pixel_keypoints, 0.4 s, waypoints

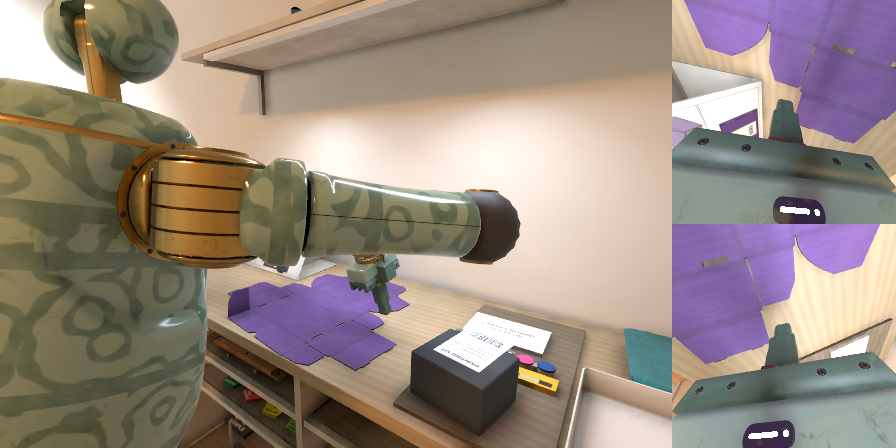R 104 180 753, 28 92 28, 67 -39 62, 0. L -159 127 1015, 9 88 47, -71 39 -59, 0. Base. Camera 394, -1 -98 -21

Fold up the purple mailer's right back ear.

R531577522542652521548645520 L439532518444586517449580517
